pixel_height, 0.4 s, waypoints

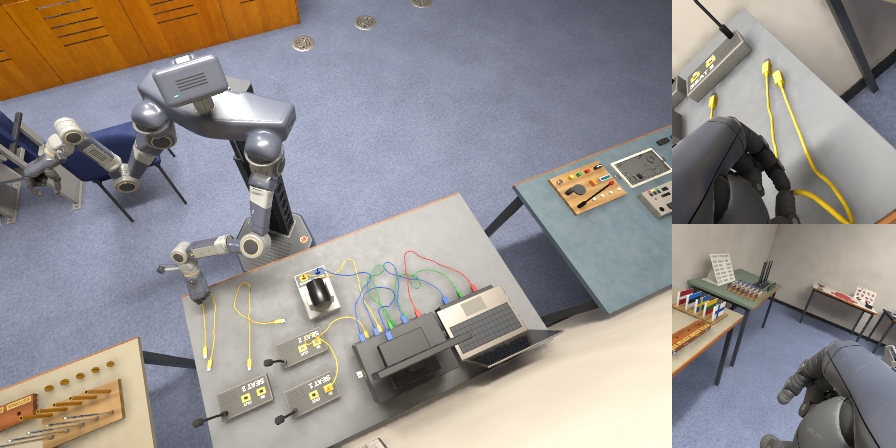R -987 1002 594, -17 88 -44, -87 -34 -35, 18, tips 15 24 124, 15 70 126, 6 44 74, -10 40 66, -21 39 59. L -565 1422 337, 1 100 -1, -29 1 96, 0, tips 18 -38 107, 19 -51 108, 7 -45 63, -10 -43 56, -22 -41 51. Base. Camera 1477, 0 90 43, 100 0 0

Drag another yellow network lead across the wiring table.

R047191474500500500501t500500500i500500500m500500500r500500500l500500500 L205293000501500500500t501490494i502509494m500500501r500500500l500500500 B500500500
